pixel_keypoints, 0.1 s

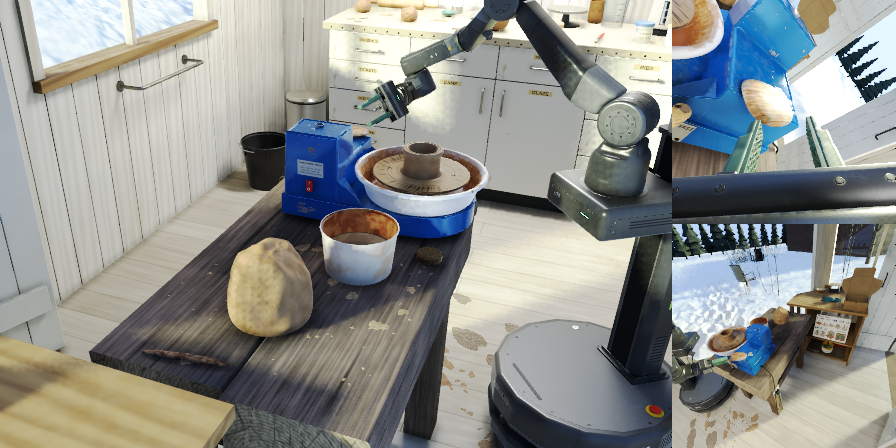R 91 -314 1901, -75 48 -46, -49 -86 -11, 44. Base. Camera 801, 1 -88 -47

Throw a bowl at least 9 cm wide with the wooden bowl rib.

R553317511532354507524324501
